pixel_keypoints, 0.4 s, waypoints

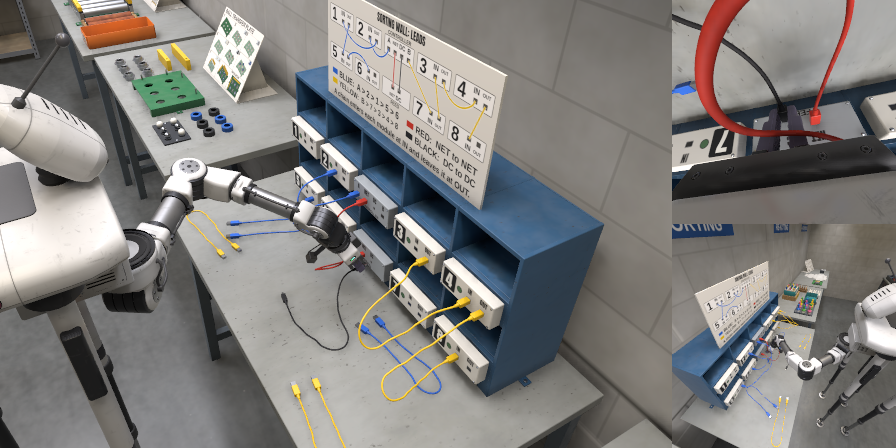R 62 116 1610, 43 53 73, -49 -53 69, 12. Base. Camera 1173, 0 -78 -62

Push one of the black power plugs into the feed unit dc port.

R503527501523562503519556498 B500500500
